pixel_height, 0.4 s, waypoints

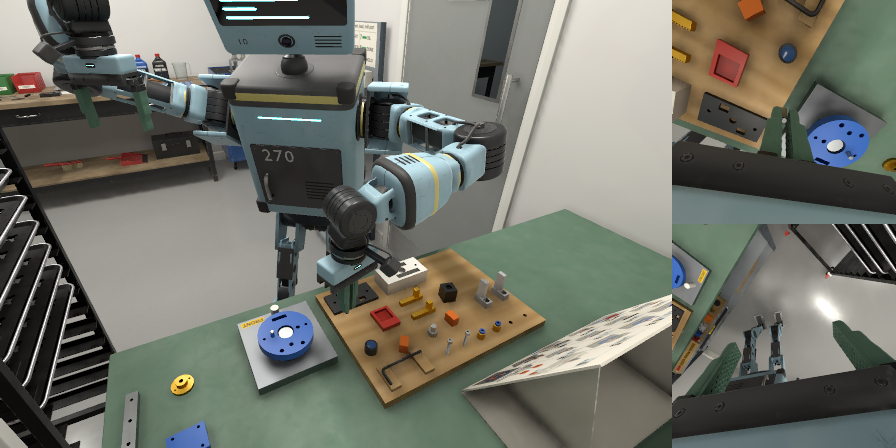R -428 193 693, 0 100 0, -98 0 19, 110. L 20 494 500, 0 100 1, -75 0 -66, 6. Base. Camera 603, 0 53 85, 100 0 0

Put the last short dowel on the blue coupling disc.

L302309102499500500494 B500500500
